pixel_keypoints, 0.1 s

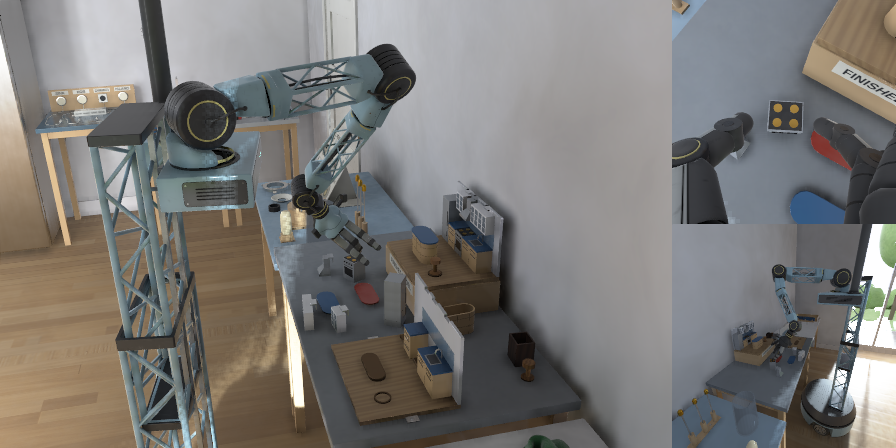R 37 67 2142, 47 59 66, 64 29 -71, 71, tips 0 -49 176, 30 125 157, 0 46 178, -30 122 159. Base. Camera 1046, -3 -92 -40

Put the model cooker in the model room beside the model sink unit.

R493499500500523502520538499t500500500i500500500m500501500r500503497 B500500500
